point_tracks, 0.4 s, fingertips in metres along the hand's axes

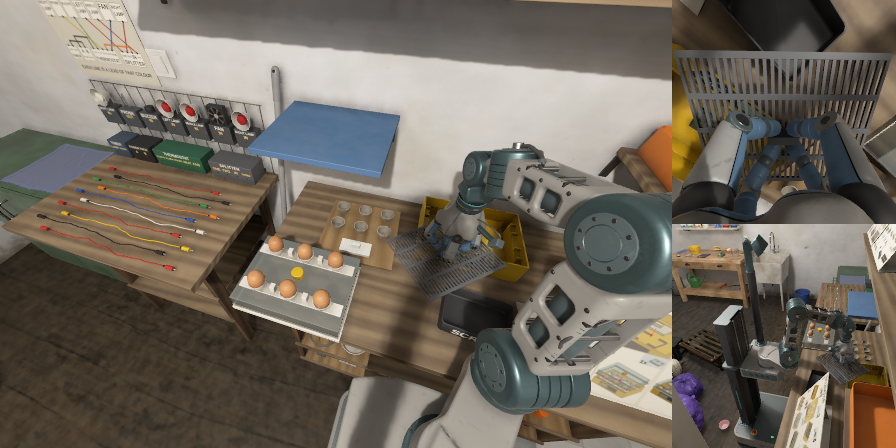R 298 65 706, 0 66 75, -93 -27 24, 18, tips 0 -19 155, 18 0 155, 0 18 155, -18 0 155. Base. Head 18 48. Camera 1548, 0 -67 -74
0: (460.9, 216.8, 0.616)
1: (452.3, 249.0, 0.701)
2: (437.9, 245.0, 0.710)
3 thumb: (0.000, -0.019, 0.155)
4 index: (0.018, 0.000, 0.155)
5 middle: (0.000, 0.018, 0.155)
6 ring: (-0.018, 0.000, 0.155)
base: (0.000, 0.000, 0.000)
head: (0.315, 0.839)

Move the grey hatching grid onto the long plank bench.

0: (443.7, 233.4, 0.586)
1: (433.6, 263.4, 0.675)
2: (424.7, 263.0, 0.675)
3 thumb: (0.000, -0.009, 0.150)
4 index: (0.002, 0.000, 0.146)
5 middle: (0.000, 0.002, 0.146)
6 ring: (-0.001, 0.000, 0.146)
head: (0.312, 0.838)
